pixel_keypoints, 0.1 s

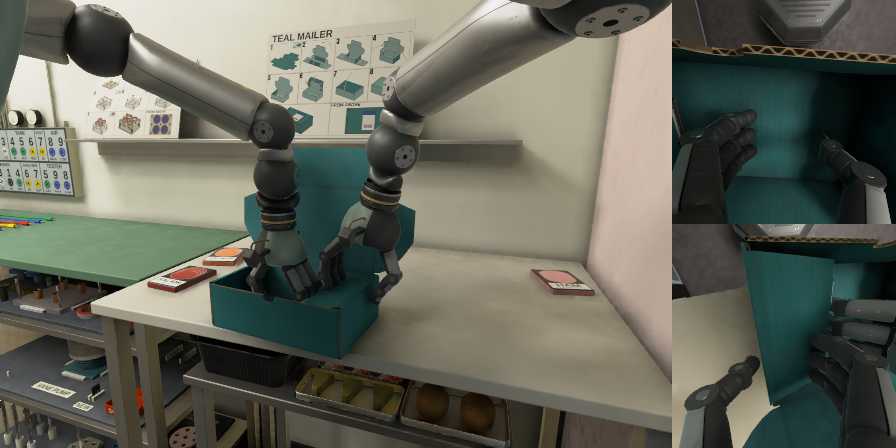R 34 103 658, -21 90 38, -87 -35 35, 56, tips 0 -37 145, 23 39 146, 0 36 147, -23 36 147. L -96 149 701, 1 98 21, -89 -9 44, 63, tips 0 41 145, 23 -39 147, 0 -40 147, -23 -39 147. Base. Camera 315, 0 -98 -21

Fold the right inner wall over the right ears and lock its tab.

R533501507538610504501588503t500504500i500496500m500496500r500496500 L443531501425621503466636501t500501500i500499500m500501500r500498500 B500500500
